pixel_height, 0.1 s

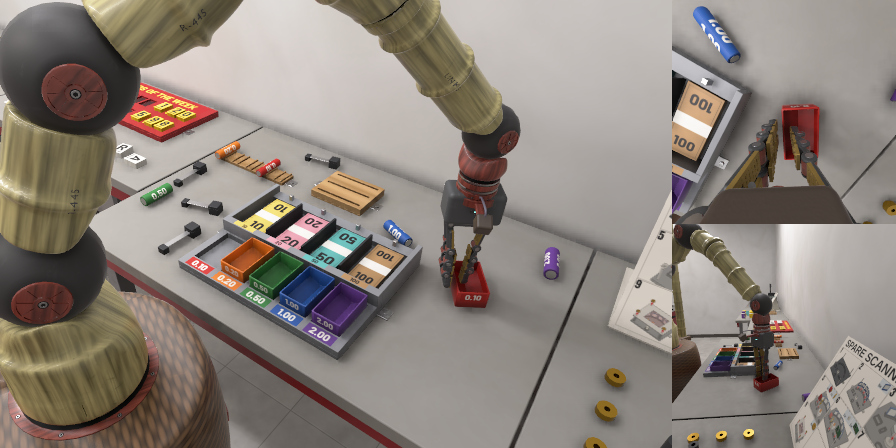R 239 595 664, 0 100 0, 100 0 -2, 19. Base. Camera 630, 2 60 80, 100 -4 0

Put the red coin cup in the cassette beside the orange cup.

R454274028500500500481 B500500500
